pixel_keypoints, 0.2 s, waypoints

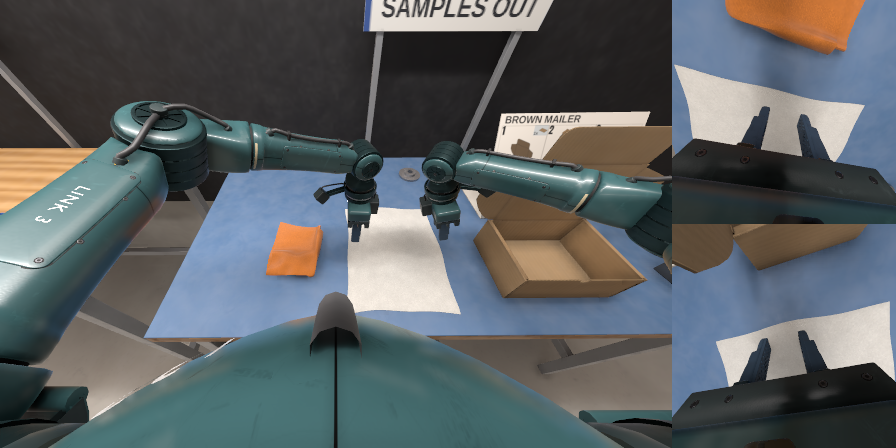R 271 11 580, 32 62 72, -3 76 -65, 40. L 50 16 583, -1 66 75, 3 -75 66, 40. Base. Head 0 49. Camera 526, 0 -66 -75

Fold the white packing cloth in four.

R604460511600495509606522510 L522459509518497507519523508 B500500500 E500500
